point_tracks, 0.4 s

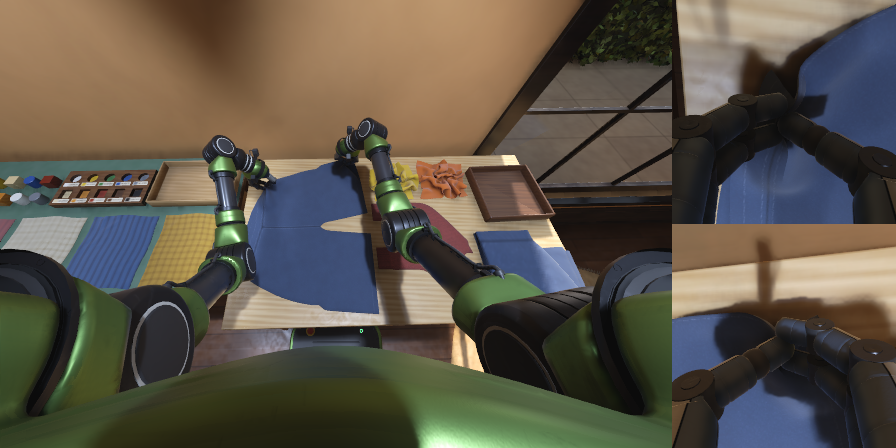R 44 -264 935, 0 11 99, 100 -1 0, 0, tips 0 -2 140, 12 3 143, -12 4 144. L -279 -153 886, 0 29 96, 100 -1 1, 0, tips 0 5 140, 12 -6 144, -12 -7 144. Base. Head 0 62. Camera 1565, 0 -47 -88
0: (347.1, 146.8, 0.816)
1: (343.1, 159.7, 0.935)
2: (347.9, 159.6, 0.935)
3: (0.000, -0.002, 0.140)
4: (0.012, 0.003, 0.143)
5: (-0.012, 0.004, 0.144)
10: (254.0, 168.4, 0.772)
11: (267.0, 184.2, 0.887)
12: (261.9, 184.3, 0.886)
13: (0.000, 0.005, 0.140)
14: (0.012, -0.006, 0.144)
15: (-0.012, -0.007, 0.144)
base: (0.000, 0.000, 0.000)
head: (-0.002, 1.082)

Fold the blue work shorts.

0: (347.2, 146.6, 0.811)
1: (343.2, 159.3, 0.930)
2: (348.0, 159.3, 0.930)
3: (0.000, 0.017, 0.128)
4: (0.012, -0.013, 0.134)
5: (-0.012, -0.013, 0.134)
10: (253.6, 168.8, 0.767)
11: (266.7, 184.2, 0.882)
12: (261.6, 184.3, 0.882)
13: (0.000, -0.014, 0.129)
14: (0.012, 0.011, 0.135)
15: (-0.012, 0.011, 0.135)
